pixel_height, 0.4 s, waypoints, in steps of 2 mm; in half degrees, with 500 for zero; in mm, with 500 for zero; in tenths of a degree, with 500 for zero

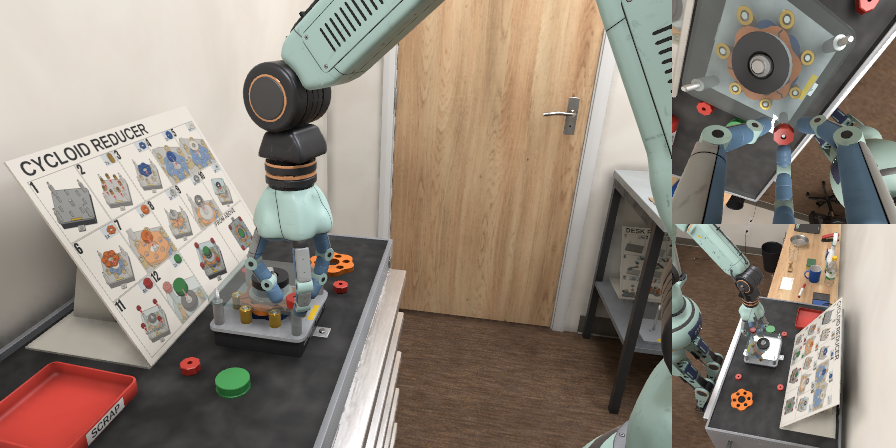R -52 329 577, 0 100 0, 97 0 -24, 34, tips 0 -25 146, 22 13 147, -22 12 147. Base. Camera 1380, 0 37 93, 100 0 0

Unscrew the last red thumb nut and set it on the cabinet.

R295294526500500500480t500511498i487493496m512493496
